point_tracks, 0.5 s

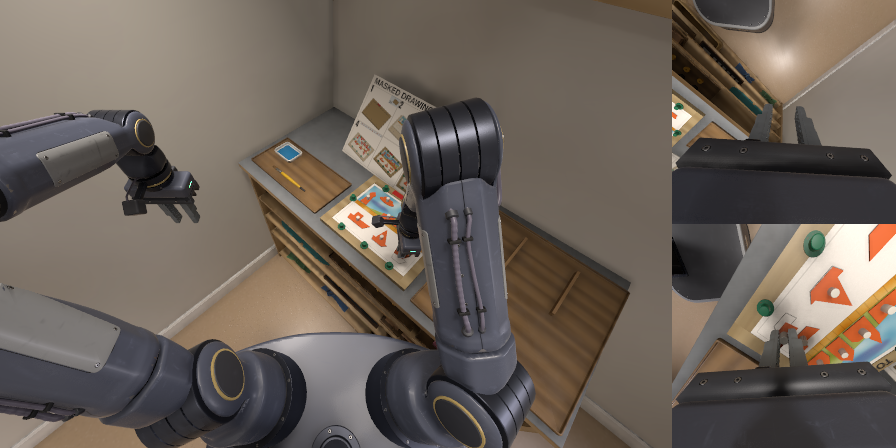R 190 80 791, 0 56 83, 1 -83 56, 11. L -336 -16 608, 0 56 83, -100 0 -1, 30. Base. Head 0 56. Camera 768, 0 -56 -83
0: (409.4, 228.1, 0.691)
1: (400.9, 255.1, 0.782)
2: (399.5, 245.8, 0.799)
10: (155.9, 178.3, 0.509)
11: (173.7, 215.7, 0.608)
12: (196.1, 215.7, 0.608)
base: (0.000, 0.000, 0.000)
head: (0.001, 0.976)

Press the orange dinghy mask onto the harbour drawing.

0: (407.0, 232.4, 0.710)
1: (398.8, 256.7, 0.804)
2: (397.9, 250.7, 0.815)
10: (155.9, 178.4, 0.509)
11: (173.7, 215.7, 0.608)
12: (196.1, 215.7, 0.608)
head: (0.002, 0.976)
